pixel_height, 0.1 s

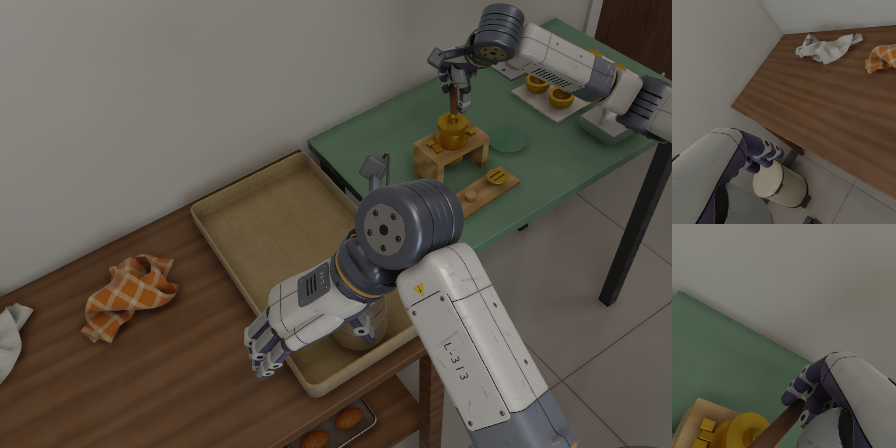R 152 768 979, -1 100 1, -35 -1 94, 34, tips 15 13 124, 15 81 125, 6 44 74, -10 40 66, -21 39 60. L -83 595 352, 0 100 0, 100 0 8, 96, tips 15 12 123, 21 -106 124, 4 -106 125, -13 -107 122, -28 -104 102. Base. Camera 965, -8 75 66, 99 10 0

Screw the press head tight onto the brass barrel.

R452096198500553500499t501501500i501499500m500500500r500500500l500500500 L315339370 B500500500
